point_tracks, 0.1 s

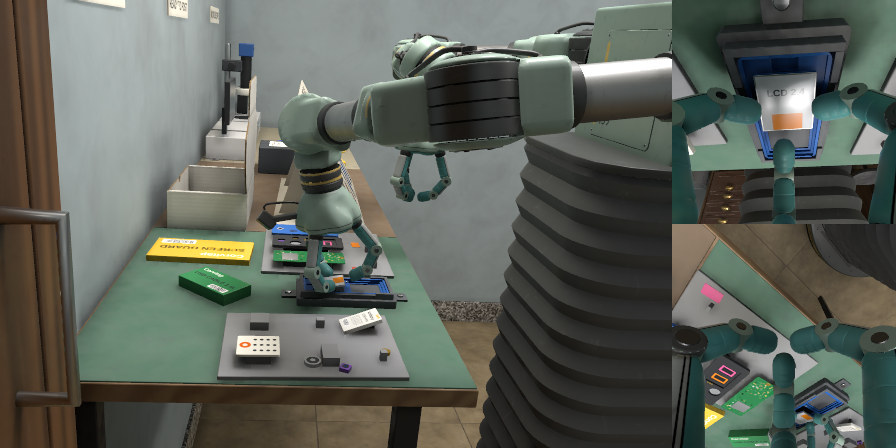R 140 -44 1084, -7 95 29, 30 30 -90, 12, tips 0 -14 133, 12 7 133, -12 7 133. L 5 88 900, 16 94 31, -51 -19 84, 39, tips 0 31 133, 23 -14 132, -21 -12 131. Base. Camera 1235, 7 -95 -29
0: (419.3, 132.7, 1.048)
1: (408.5, 196.5, 1.098)
2: (415.9, 201.2, 1.069)
3: (0.000, -0.014, 0.133)
4: (0.012, 0.007, 0.133)
5: (-0.012, 0.007, 0.133)
10: (325.3, 206.2, 0.862)
11: (328.3, 276.6, 0.924)
12: (348.4, 287.4, 0.875)
13: (0.000, 0.031, 0.133)
14: (0.023, -0.014, 0.132)
15: (-0.021, -0.012, 0.131)
base: (0.000, 0.000, 0.000)

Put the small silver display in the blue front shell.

0: (419.3, 132.7, 1.048)
1: (408.4, 196.5, 1.099)
2: (416.0, 201.3, 1.069)
3: (0.000, -0.015, 0.133)
4: (0.013, 0.007, 0.133)
10: (325.6, 207.7, 0.863)
11: (328.9, 278.2, 0.924)
12: (348.2, 288.6, 0.877)
13: (0.000, 0.029, 0.132)
14: (0.022, -0.011, 0.131)
15: (-0.020, -0.012, 0.131)
